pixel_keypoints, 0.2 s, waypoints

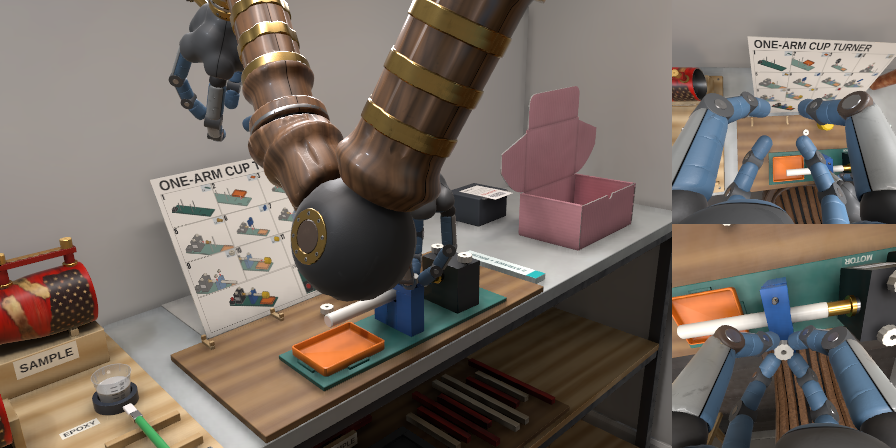R 121 80 964, 6 95 32, 96 4 -28, 21, tips 0 -21 178, 21 0 178, 0 20 178, -20 0 178. L -168 -166 914, -19 62 76, 14 -75 65, 53, tips 0 37 179, 36 0 179, 0 -36 179, -37 0 179. Base. Camera 515, -5 -95 -32

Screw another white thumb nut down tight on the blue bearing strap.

R573466501567570503580575499t500514492i480500489m500480489r520500489 L393237500396313502383360499i500501500m500500500r500500500 B500500500
